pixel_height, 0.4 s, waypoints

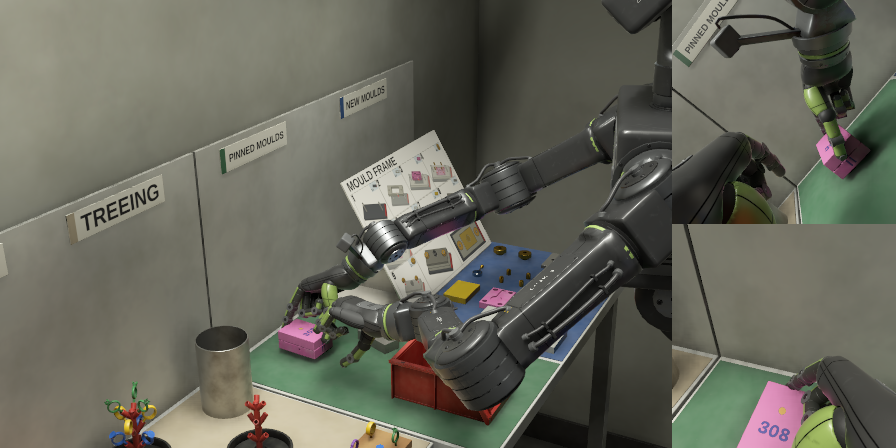R -85 802 1492, -30 85 -44, -82 1 58, 52, tips 16 3 125, 15 95 126, 7 45 62, -10 43 56, -22 42 51. L -36 766 1374, -56 80 20, 58 56 -59, 40, tips 15 -9 124, 15 -84 125, 7 -43 74, -10 -40 66, -21 -39 60. Base. Camera 847, -1 37 93, 100 4 0

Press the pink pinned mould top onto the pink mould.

R313335050500474501485t502540494i502462499m500500500r500500500l500500500 L332343081500500500478t500485500i500515500m500500499r500500499l501500499 B500500500
